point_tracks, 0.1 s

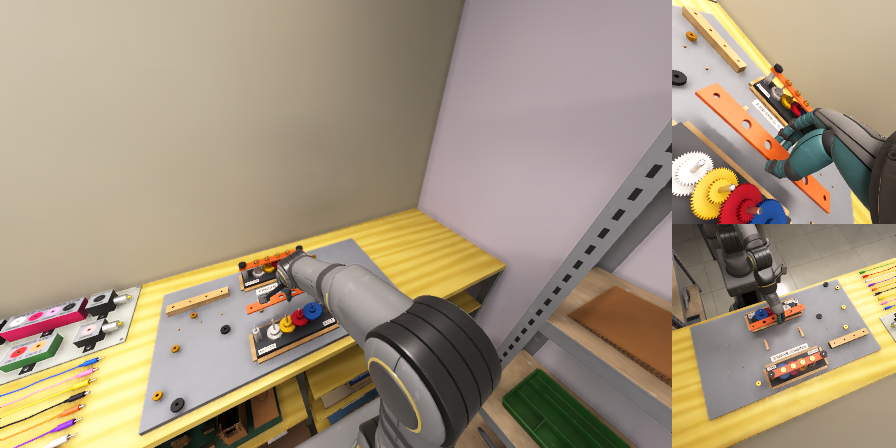R -141 198 642, 0 83 56, -45 -50 74, 22, tips 12 20 105, 20 54 106, 5 55 105. Base. Camera 624, 0 -83 -55
0: (280.0, 261.4, 0.575)
1: (287.9, 297.6, 0.626)
2: (283.7, 287.0, 0.657)
3: (0.012, 0.020, 0.105)
4: (0.020, 0.054, 0.106)
5: (0.005, 0.055, 0.105)
base: (0.000, 0.000, 0.000)

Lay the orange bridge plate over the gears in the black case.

0: (282.6, 266.7, 0.541)
1: (289.8, 302.6, 0.597)
2: (286.9, 295.2, 0.617)
3: (0.014, 0.035, 0.101)
4: (0.019, 0.045, 0.103)
5: (0.005, 0.048, 0.103)
